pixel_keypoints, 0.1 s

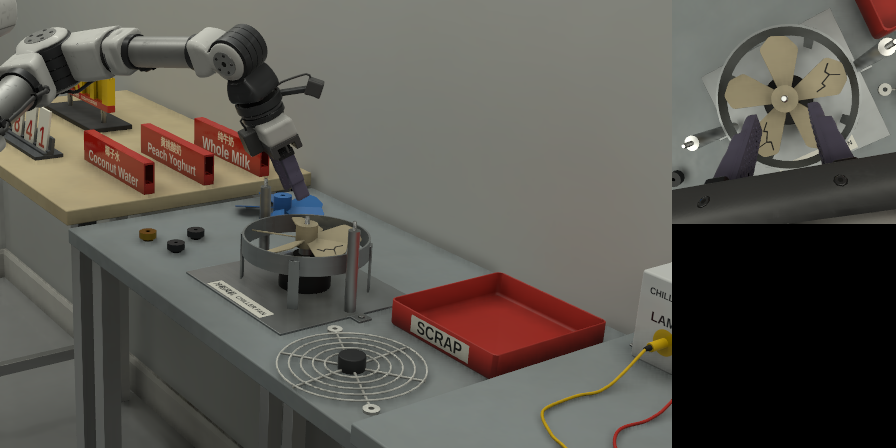R -63 -58 1688, 34 83 45, 38 32 -87, 46. Camera 667, 5 -94 -33

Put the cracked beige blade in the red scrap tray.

R432347503454440503469459503
